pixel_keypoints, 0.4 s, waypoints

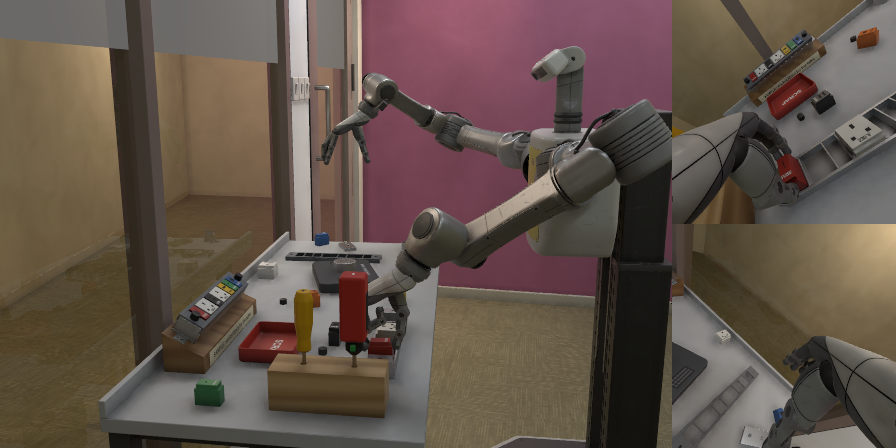R 33 -192 2007, 1 98 21, -100 1 0, 104, tips 9 -10 133, 25 112 135, 7 113 135, -11 113 131. L 80 216 1232, 4 98 19, 99 -2 -15, 40, tips 14 -22 134, 26 -77 136, 7 -78 135, -11 -47 60. Base. Camera 1325, -2 -98 -21

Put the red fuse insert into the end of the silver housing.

R510343500 L544587501556681503531680501t500483497i499507499m499508498r500501500 B500500500
